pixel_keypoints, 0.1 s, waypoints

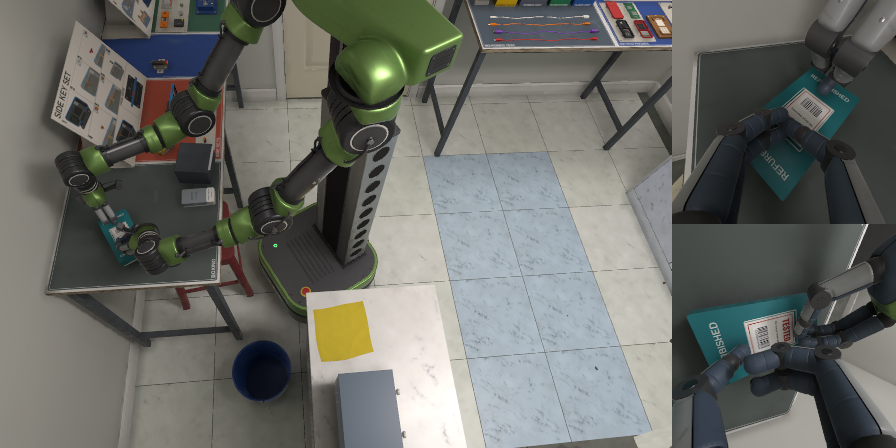R -675 6 1359, 26 79 55, 52 36 -77, 8, tips 0 -46 145, 12 -21 106, -12 -21 106. L -648 51 1360, -79 10 61, 25 -85 46, 0, tips 0 6 144, 12 -4 146, -12 -3 144. Base. Camera 1332, 6 -46 -89

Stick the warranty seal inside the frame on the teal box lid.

R258452508279497509281503503t500491500i500500501m500500501 L310519505291520506288528506t500498500i500501500m500497502 B500500500
